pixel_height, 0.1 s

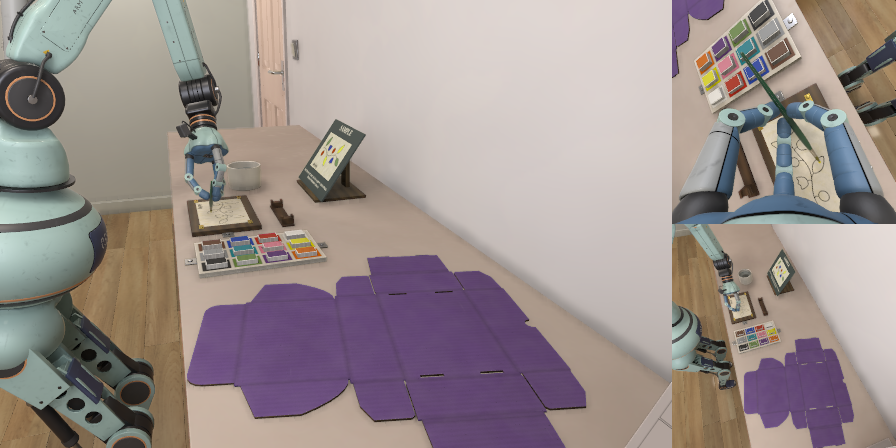R -269 335 1084, 19 78 -60, -66 55 51, 10, tips 0 -13 146, 10 6 145, -12 7 147. Base. Camera 418, 0 35 94, 100 0 0

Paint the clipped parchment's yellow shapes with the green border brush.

R212192083500500500490t500501499i496497498m502501499 B500500500
